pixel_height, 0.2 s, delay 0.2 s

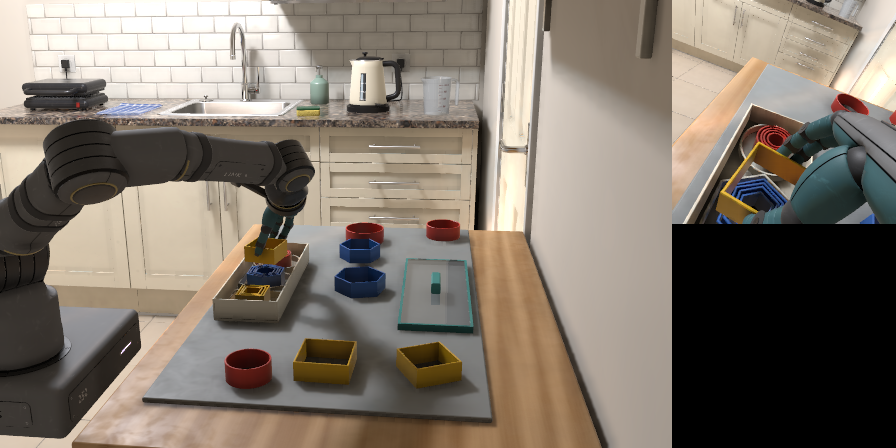R -123 397 1225, -39 91 14, 33 -1 94, 52, tips 13 7 105, 18 71 105, 3 72 105. Base. Camera 487, 0 28 96, 100 1 0

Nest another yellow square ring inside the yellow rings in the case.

R252264082500478501485t500508500i500495500m500497500 B500500500
